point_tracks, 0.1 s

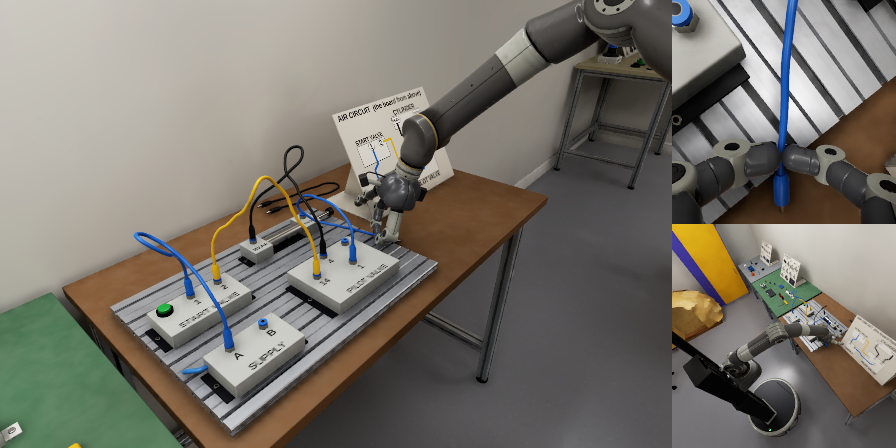R 99 28 1077, -33 80 50, -12 -56 82, 0, tips 0 -15 159, 30 124 157, 0 9 162, -30 125 157. Base. Camera 590, -1 -87 -50
0: (395.5, 193.5, 1.017)
1: (376.6, 237.0, 1.069)
2: (375.0, 232.2, 1.085)
3: (0.000, -0.015, 0.159)
4: (0.030, 0.124, 0.157)
5: (0.000, 0.009, 0.162)
6: (-0.030, 0.125, 0.157)
base: (0.000, 0.000, 0.000)

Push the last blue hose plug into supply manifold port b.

0: (395.4, 193.5, 1.017)
1: (376.6, 237.0, 1.069)
2: (374.9, 232.3, 1.085)
3: (0.000, -0.006, 0.153)
4: (0.030, 0.119, 0.162)
5: (0.000, -0.005, 0.153)
6: (-0.030, 0.122, 0.160)
